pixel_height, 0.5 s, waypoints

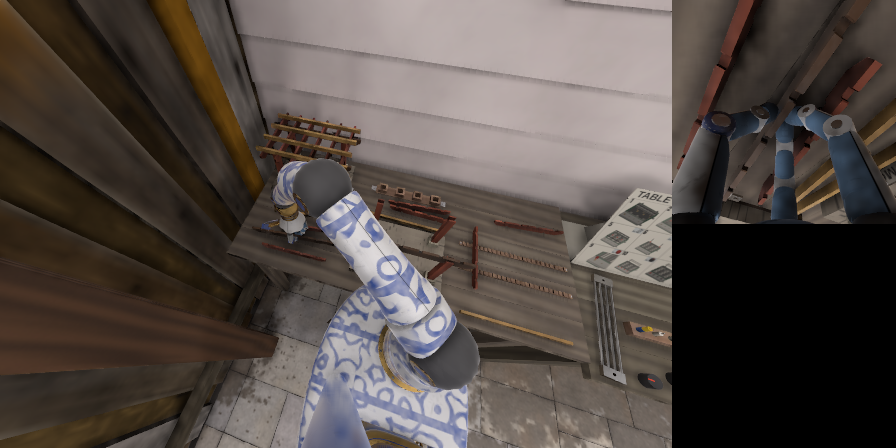R -153 796 401, 0 100 0, 20 0 98, 5, tips 0 -15 147, 7 5 146, -6 5 146. Base. Camera 824, 0 87 49, 100 0 0

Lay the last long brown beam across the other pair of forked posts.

R301228071500500500495t500508496i494495496m507495496 B500500500
